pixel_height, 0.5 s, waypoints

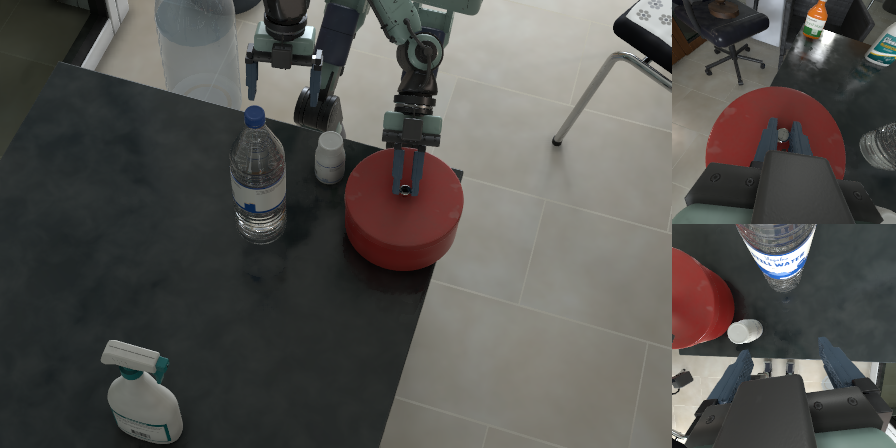R -51 1435 1147, -3 96 -29, -99 0 10, 94. L 155 1491 997, -8 58 -81, -99 0 10, 20. Camera 1602, 2 85 53, 100 -3 0

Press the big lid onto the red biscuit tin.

R282092167500500500500 L404190101500500500480
